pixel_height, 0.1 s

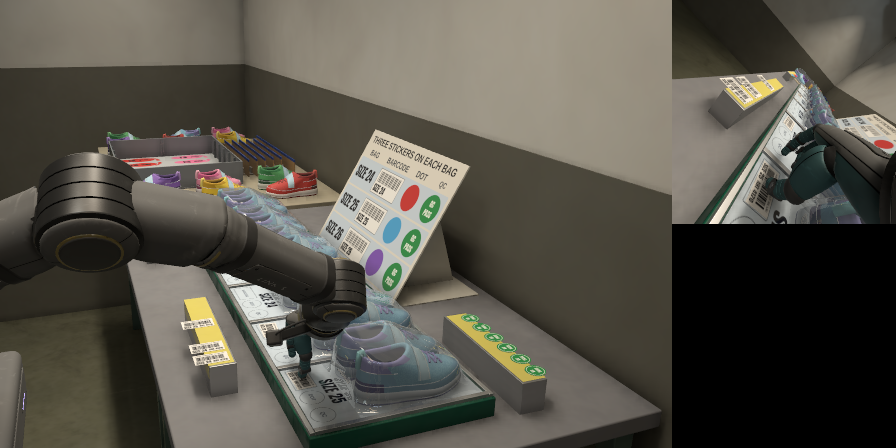R -48 487 865, -5 99 15, -31 -16 94, 19, tips 13 23 104, 14 73 105, 5 36 63. Base. Camera 505, 0 30 95, 100 -1 0

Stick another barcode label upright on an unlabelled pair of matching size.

R298365015500500500499t500500500i502500500m500500500 B500500500
